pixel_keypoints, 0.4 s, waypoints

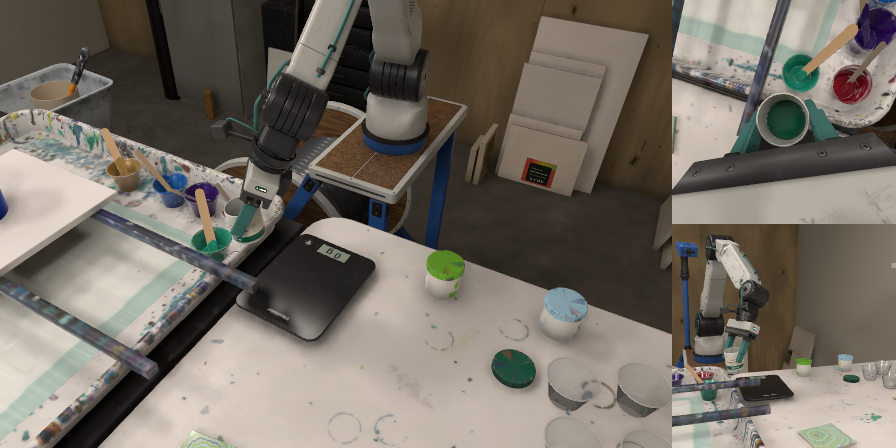R -159 -13 923, -44 70 57, -1 -63 77, 57. Camera 715, 1 -77 -63

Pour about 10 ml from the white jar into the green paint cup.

R402401516392505527398470516
